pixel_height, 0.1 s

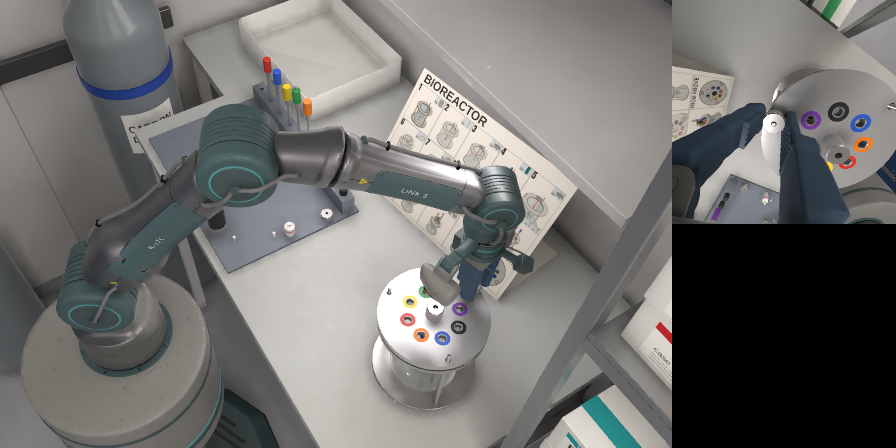R 233 1017 623, 0 100 -1, -71 -1 -70, 24. Base. Camera 1223, 0 80 60, 100 0 0

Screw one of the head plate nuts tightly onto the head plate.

R465286206501560500490 B500500500
